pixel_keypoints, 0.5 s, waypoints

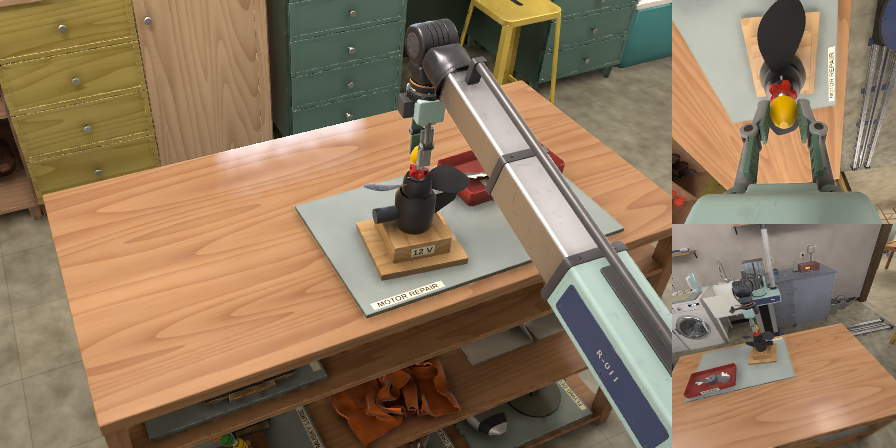R 159 -136 1377, -1 76 65, 25 63 -73, 30. Base. Camera 1044, 1 -76 -65

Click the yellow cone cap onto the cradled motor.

R589316506581392498585401514
